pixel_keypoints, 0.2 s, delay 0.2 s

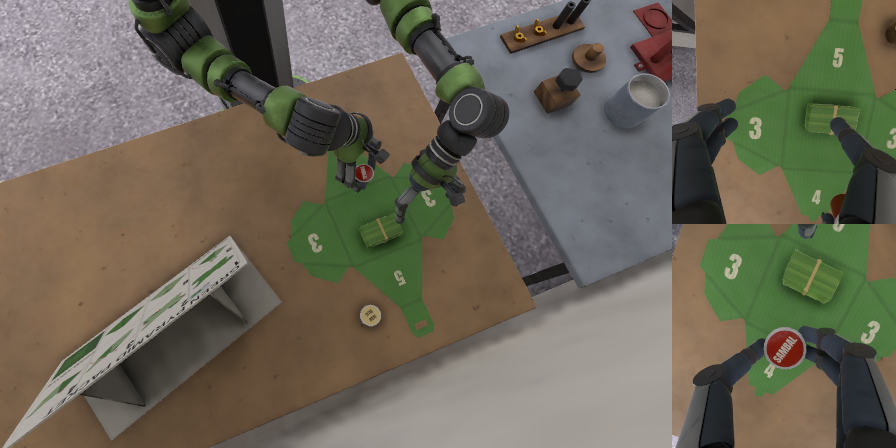R 59 -106 859, 24 47 85, -60 76 -24, 31, tips 0 -25 145, 12 24 146, -12 24 146. L 189 -36 843, 9 53 84, -92 36 -13, 104, tips 0 61 145, 12 -60 146, -12 -60 147. Base. Camera 1655, 2 -29 -96

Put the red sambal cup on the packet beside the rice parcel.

R530408579544447567535464572t500508498i500495499m500493498 L652398511611471512665438512t500501500i500499500m500499500 B500500500
